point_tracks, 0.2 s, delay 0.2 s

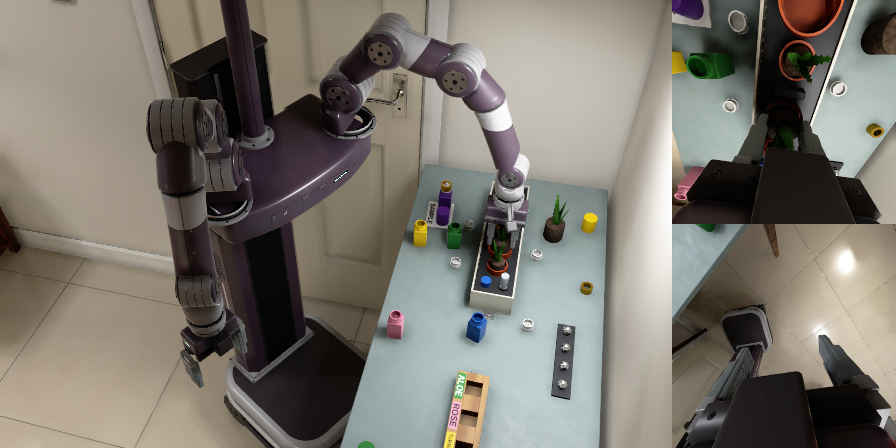R -223 264 1385, 5 70 71, -72 52 -47, 94. L 407 38 1780, 5 71 70, 96 16 -22, 44. Base. Camera 2210, -5 -70 -71
0: (207.3, 323.2, 1.300)
1: (241.2, 343.4, 1.411)
2: (194.0, 379.7, 1.358)
10: (506.5, 203.0, 1.696)
11: (514.1, 240.6, 1.773)
12: (487.6, 236.4, 1.788)
base: (0.000, 0.000, 0.000)

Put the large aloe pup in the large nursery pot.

10: (505.9, 206.1, 1.703)
11: (516.9, 244.0, 1.779)
12: (483.5, 238.6, 1.797)
